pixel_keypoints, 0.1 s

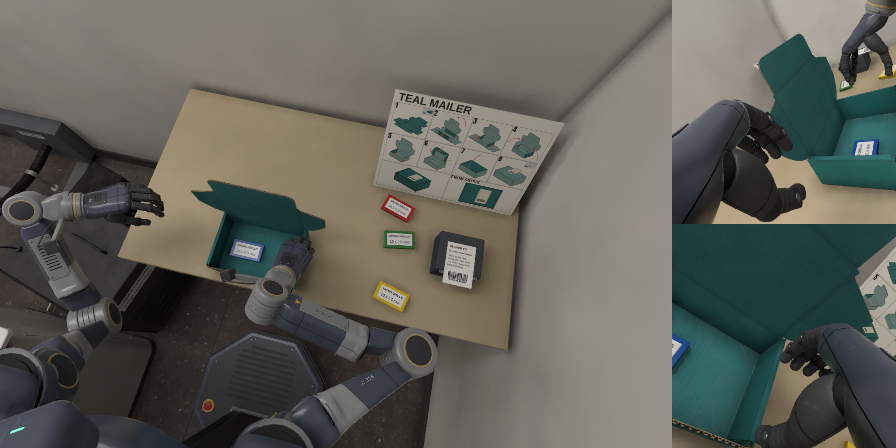R -113 98 925, 0 29 96, 29 -92 27, 69, tips 15 5 125, 21 89 126, 4 89 125, -13 89 122, -27 90 109. L -447 -17 890, 52 27 81, -81 46 36, 35, tips 15 -21 124, 21 -72 125, 4 -72 125, -13 -73 122, -27 -75 109. Base. Camera 1883, 0 -32 -95

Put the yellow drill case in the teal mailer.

R471548495468590494481536497t500500500i500500500m500501500r500501500l500502499 L266464500309497502325479499t500500500i500500500m500501499r500501500l500501500 B500500500
